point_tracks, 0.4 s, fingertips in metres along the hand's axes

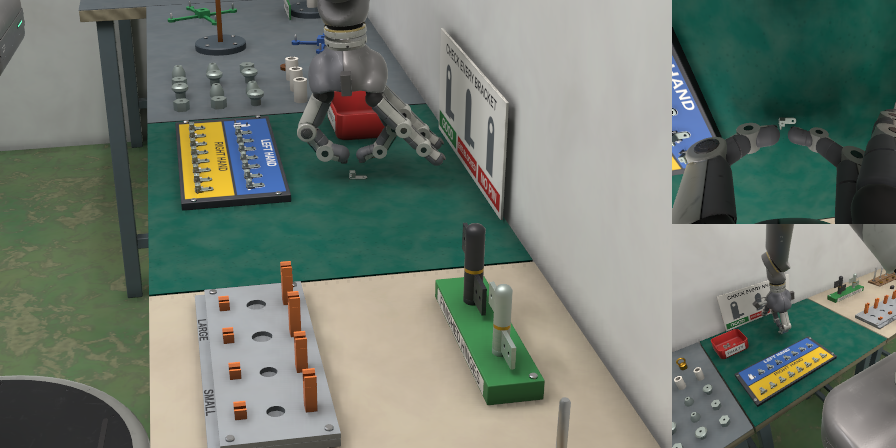R 26 -96 1659, 7 90 43, 100 -4 -7, 9, tips 0 -17 158, 30 122 159, 0 15 160, -30 122 159. Camera 1446, -2 -90 -43
0: (347.4, 80.8, 1.607)
1: (342.5, 158.5, 1.660)
2: (362.1, 157.6, 1.658)
3 thumb: (0.000, -0.017, 0.158)
4 index: (0.030, 0.122, 0.159)
5 middle: (0.000, 0.015, 0.160)
6 ring: (-0.030, 0.122, 0.159)

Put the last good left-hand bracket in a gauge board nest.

0: (346.6, 88.7, 1.613)
1: (342.5, 165.9, 1.666)
2: (361.9, 164.9, 1.664)
4 index: (0.030, 0.125, 0.156)
6 ring: (-0.030, 0.125, 0.156)
